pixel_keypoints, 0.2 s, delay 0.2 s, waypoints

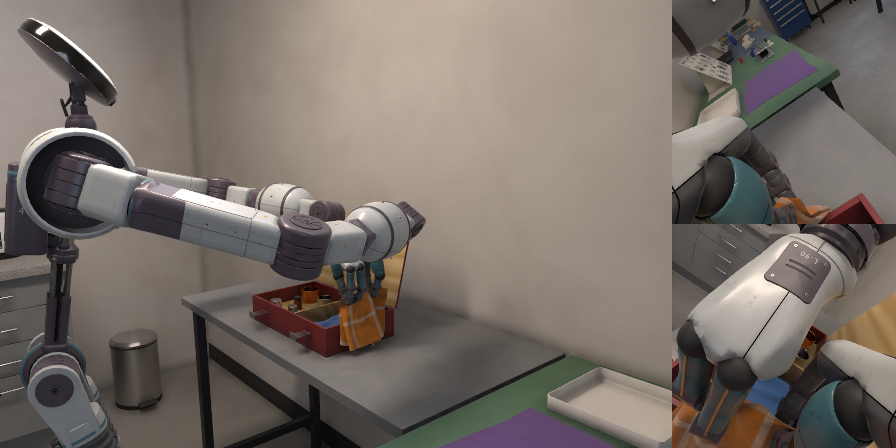R 105 196 1653, 1 98 18, -60 -14 79, 0, tips 22 50 151, 29 68 153, 6 67 152. L 33 208 1603, 3 98 19, -60 -13 79, 0, tips 22 -49 152, 29 -69 154, 6 -66 153. Base. Camera 1493, -3 -98 -18

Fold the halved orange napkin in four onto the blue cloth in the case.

R521549533523607533518605533t501514495i500490496m500497499 L496556534495614534499617534t502484494i500513495m500505498 B500500500
